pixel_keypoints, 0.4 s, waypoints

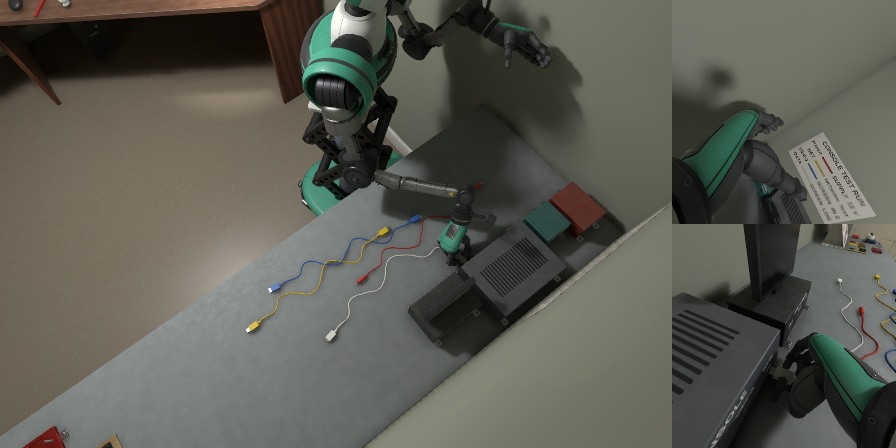R 395 112 1497, 40 63 67, -74 65 -17, 6, tips 18 32 107, 18 60 109, 6 45 63, -10 43 56, -22 42 51. L 511 -430 1261, 21 94 -27, -97 18 -13, 96, tips 15 12 123, 21 -106 124, 4 -106 125, -13 -107 122, -28 -104 102. Base. Camera 1465, -6 -38 -92

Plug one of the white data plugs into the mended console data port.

R616520498627552497623557498t499502498i501494497m500499501r500499500l500500500 L676202500
